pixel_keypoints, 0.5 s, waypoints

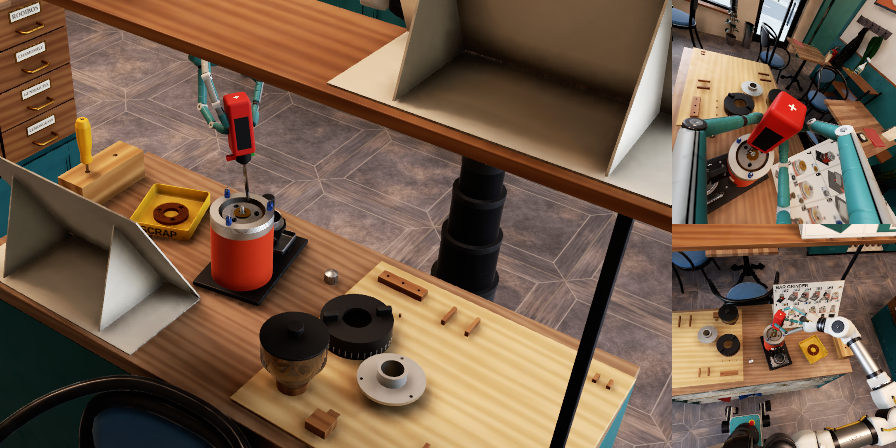R -187 -175 1626, 27 90 -34, -94 17 -30, 32, tips 0 -41 196, 9 8 195, -13 7 196. Base. Camera 1991, 6 -81 -58

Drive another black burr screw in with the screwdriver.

R406269498423354492403356498t500555483i486469487m515471487 B500500500
